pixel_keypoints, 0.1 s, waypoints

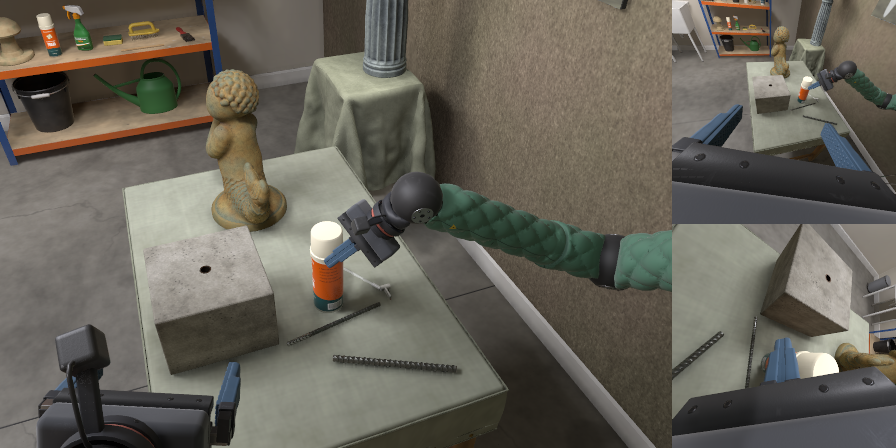R -7 67 1079, -69 54 48, -60 -80 3, 0. L -152 132 507, -4 -21 98, 100 7 6, 110. Camera 925, -1 -78 -63

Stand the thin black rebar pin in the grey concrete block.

R545504503507572502489538504 L284843500401729500253716500
